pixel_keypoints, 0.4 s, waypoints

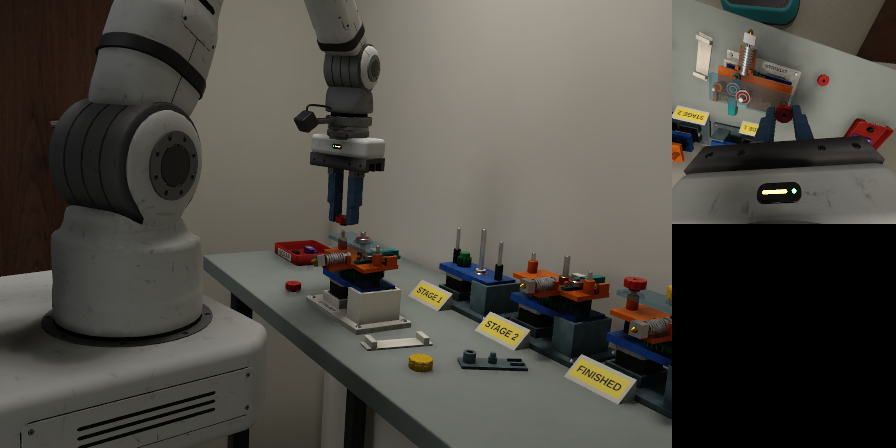R 12 -14 1111, -5 98 19, -75 -16 64, 24. Base. Camera 349, 5 -98 -20

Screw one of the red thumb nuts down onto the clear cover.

R510372500511490507501487493
